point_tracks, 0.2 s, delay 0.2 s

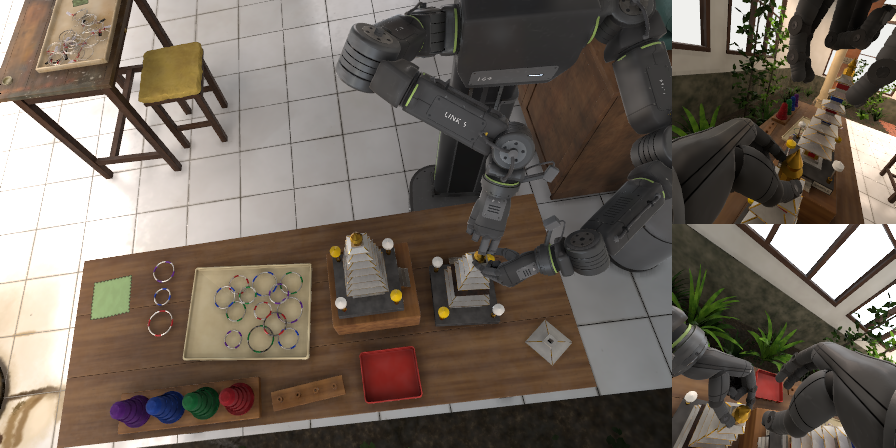R 301 27 879, 13 41 90, -34 87 -35, 34, tips 13 16 105, 20 62 105, 5 63 106, -8 33 56, -18 33 50. L 319 73 974, -52 -24 82, 67 -71 22, 11, tips 13 -24 105, 13 -57 106, 6 -37 62, -8 -34 55, -18 -33 50. Base. Camera 2073, -14 -41 -90
0: (500.2, 210.0, 0.771)
1: (491.0, 224.6, 0.888)
2: (484.9, 248.8, 0.869)
3: (0.013, 0.016, 0.105)
4: (0.020, 0.062, 0.105)
5: (0.005, 0.063, 0.106)
6: (-0.008, 0.033, 0.056)
7: (-0.018, 0.033, 0.050)
10: (529.3, 274.6, 0.875)
11: (485.4, 251.3, 0.977)
12: (477.0, 261.4, 0.970)
13: (0.013, -0.024, 0.105)
14: (0.013, -0.057, 0.106)
15: (0.006, -0.037, 0.062)
16: (-0.008, -0.034, 0.055)
17: (-0.018, -0.033, 0.050)
base: (0.000, 0.000, 0.000)

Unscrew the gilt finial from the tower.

0: (500.1, 209.7, 0.770)
1: (490.9, 224.3, 0.888)
2: (484.8, 248.6, 0.869)
4: (0.020, 0.062, 0.106)
7: (-0.018, 0.033, 0.051)
10: (529.1, 274.4, 0.875)
11: (483.9, 252.8, 0.976)
12: (478.3, 259.4, 0.972)
13: (0.020, -0.066, 0.076)
14: (0.024, -0.011, 0.071)
15: (0.006, -0.037, 0.058)
16: (-0.008, -0.034, 0.052)
17: (-0.017, -0.033, 0.046)
base: (0.000, 0.000, -0.001)
